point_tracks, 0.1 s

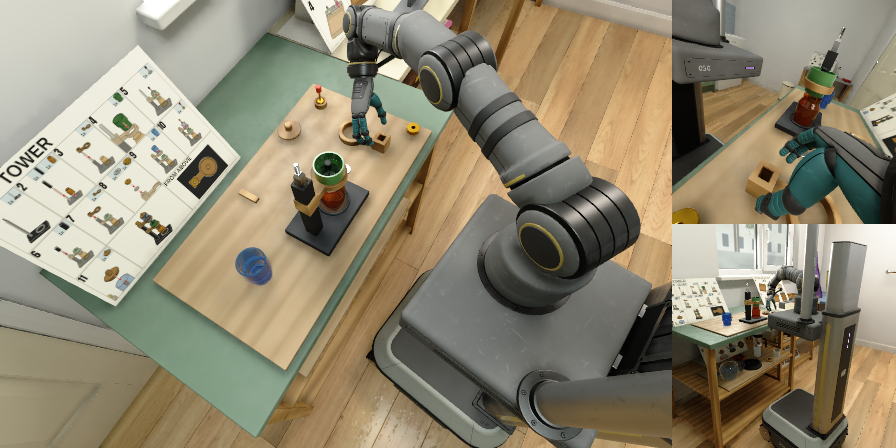R 90 -209 835, 45 59 67, -53 78 -33, 54, tips 12 6 105, 17 73 106, 3 72 105. Base. Camera 1486, -8 -43 -90
0: (352.8, 84.8, 0.754)
1: (383.0, 118.3, 0.847)
2: (366.8, 141.3, 0.822)
3: (0.012, 0.006, 0.105)
4: (0.017, 0.073, 0.106)
5: (0.003, 0.072, 0.105)
base: (0.000, 0.000, 0.000)

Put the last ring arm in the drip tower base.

0: (357.2, 92.2, 0.764)
1: (386.6, 124.3, 0.857)
2: (370.9, 147.3, 0.833)
3: (0.012, 0.007, 0.105)
